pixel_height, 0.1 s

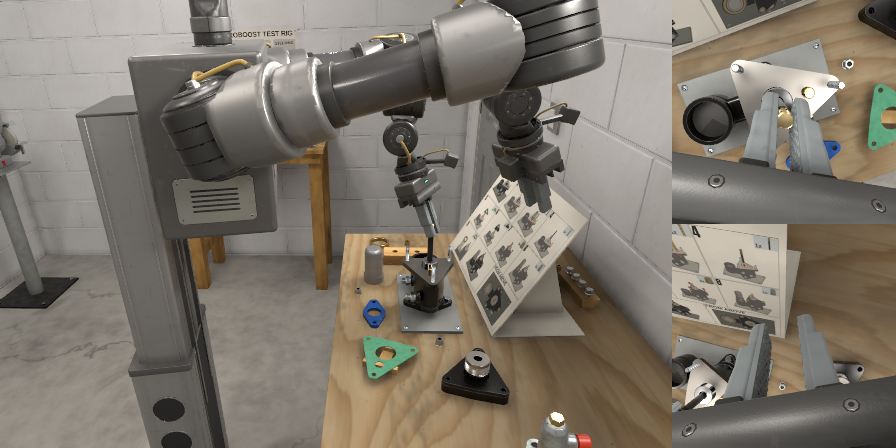R 346 316 778, 39 91 16, 37 0 -93, 23. L 191 432 919, 31 93 -21, -56 0 -83, 11. Base. Camera 630, -1 41 91, 100 3 0

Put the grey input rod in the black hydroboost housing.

R536200313 L430229199500500500515
